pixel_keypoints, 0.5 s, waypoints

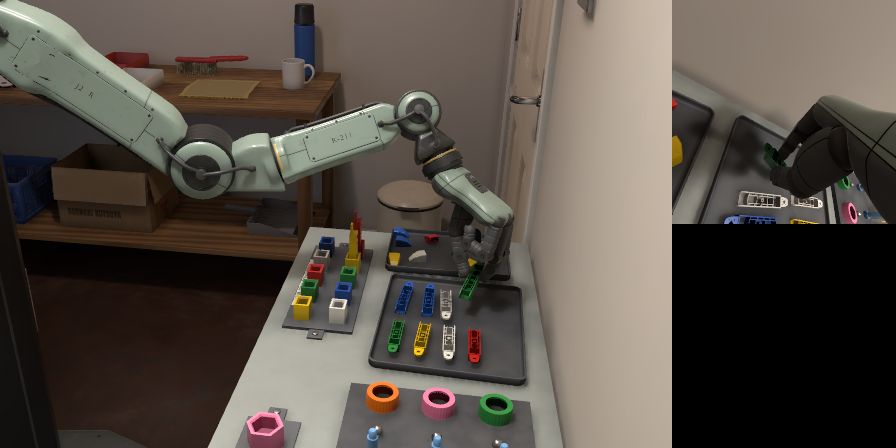R 221 74 1140, -10 96 24, 87 20 -45, 2, tips 19 41 148, 21 73 150, 8 52 81, -13 49 72. Base. Camera 617, 1 -91 -42

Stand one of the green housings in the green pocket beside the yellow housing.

R589445476592539507599545505t502516495i502485495m500502495r500502496 B500500500
